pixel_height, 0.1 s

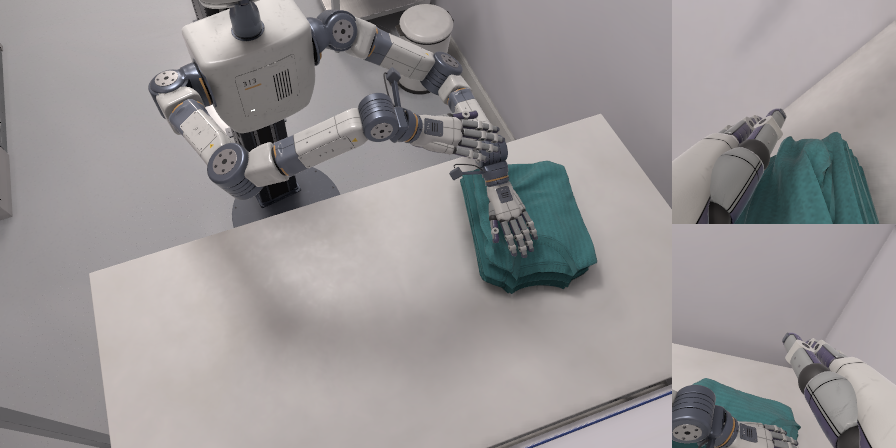R 215 950 689, 33 92 20, 94 -31 -14, 30, tips 55 104 74, 27 144 97, 5 154 102, -18 145 97, -40 123 85. L 383 1260 618, 10 93 -35, -26 37 89, 29, tips 56 -104 74, 27 -143 97, 5 -153 102, -17 -145 97, -40 -122 85. Base. Camera 1333, -3 89 46, 100 4 0

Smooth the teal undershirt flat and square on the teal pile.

R450143383500500500499t500500500i500499501m500499501r500500500l500500500 L493234064496501499499t499500500i500501501m500500501r500500500l500501501 B500500500
